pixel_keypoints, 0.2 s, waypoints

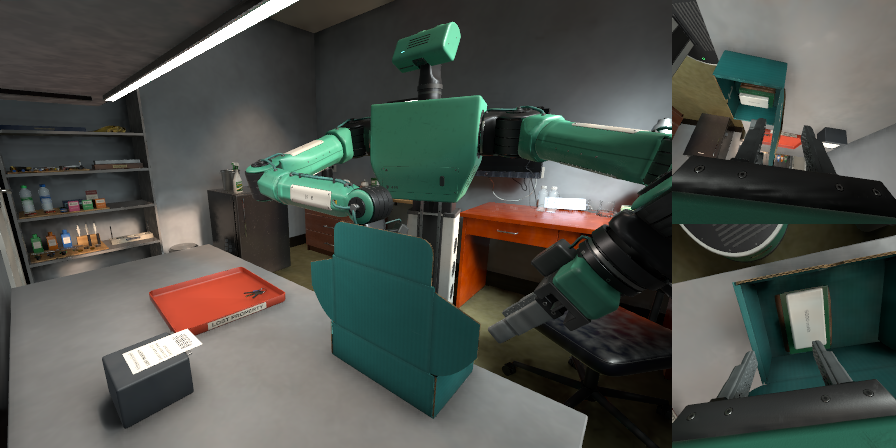R 68 164 651, 1 97 24, 71 16 -69, 69. L 218 124 387, -45 64 62, -70 18 -69, 44. Base. Camera 429, -2 -97 -23

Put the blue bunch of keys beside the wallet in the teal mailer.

R509521575495588570524606577 L763566501661661501677630501 B500500500
